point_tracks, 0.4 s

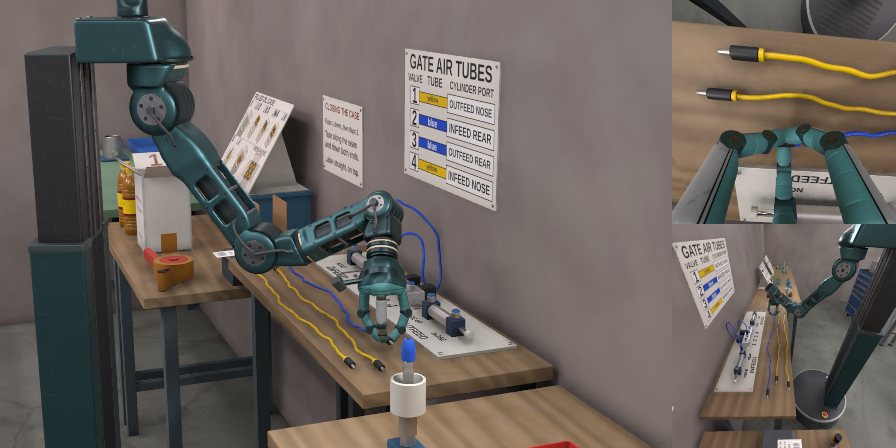R 91 217 1968, 3 97 23, 10 -24 97, 5, tips 0 -6 147, 6 4 148, -16 9 152. Base. Camera 697, -1 -97 -23
0: (381.1, 275.8, 1.940)
1: (381.8, 337.9, 1.956)
2: (382.5, 333.6, 1.980)
3: (0.000, -0.006, 0.147)
4: (0.006, 0.004, 0.148)
5: (-0.016, 0.009, 0.152)
base: (0.000, 0.000, 0.000)

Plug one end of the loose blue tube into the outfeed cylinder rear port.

0: (373.5, 265.7, 1.941)
1: (384.4, 327.7, 1.961)
2: (387.3, 313.9, 2.010)
3: (0.000, 0.018, 0.129)
4: (-0.025, -0.014, 0.116)
5: (0.025, -0.015, 0.113)
